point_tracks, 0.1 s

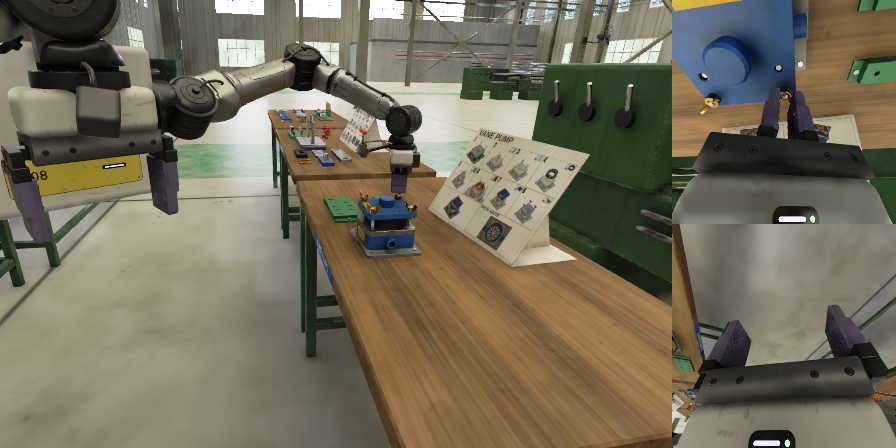R -206 -13 369, -2 93 36, -72 23 -66, 94. L 166 -98 1098, -2 93 36, 10 -35 93, 14. Camera 1256, 2 -93 -36
0: (78.3, 64.7, 0.326)
1: (167.7, 196.2, 0.407)
2: (28.3, 223.3, 0.332)
10: (401.2, 140.7, 1.055)
11: (397.2, 184.4, 1.114)
12: (397.8, 187.8, 1.082)

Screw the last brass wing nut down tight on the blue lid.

0: (77.5, 64.5, 0.326)
1: (167.1, 196.2, 0.406)
2: (27.4, 223.3, 0.332)
10: (400.9, 139.2, 1.054)
11: (396.7, 182.8, 1.114)
12: (398.0, 186.6, 1.079)
